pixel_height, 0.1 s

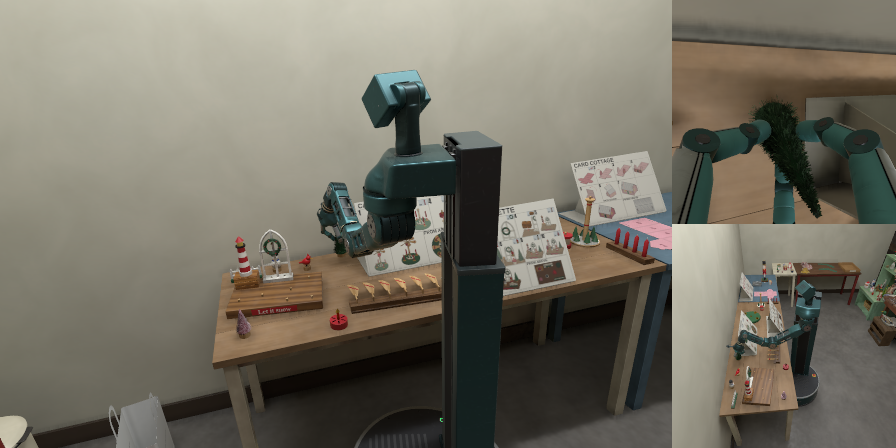R -54 661 1556, 22 94 26, 94 -14 -30, 30, tips 0 -23 152, 19 11 152, -21 12 152. Base. Camera 783, -4 36 93, 100 10 0

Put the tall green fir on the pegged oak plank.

R334234140518492503485t500512495i486492493m514492493 B500500500
